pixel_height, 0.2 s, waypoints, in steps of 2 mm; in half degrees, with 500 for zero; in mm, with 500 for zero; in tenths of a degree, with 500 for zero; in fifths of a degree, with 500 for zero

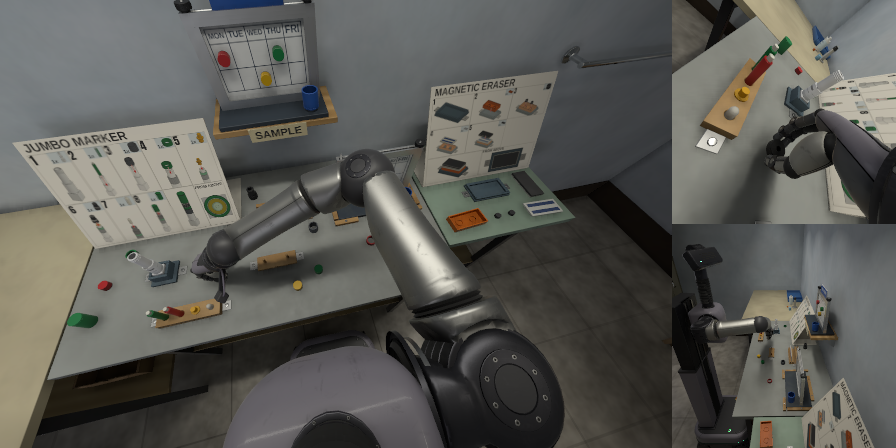R -309 570 184, 0 100 0, -99 0 12, 20, tips 12 23 105, 20 55 105, 5 56 105, -8 35 49. Base. Head -12 59. Camera 1410, 0 86 52, 100 0 0

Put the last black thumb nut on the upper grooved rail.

R226260436500495500485t500507499i500496499m500497499r500500501 B500500500
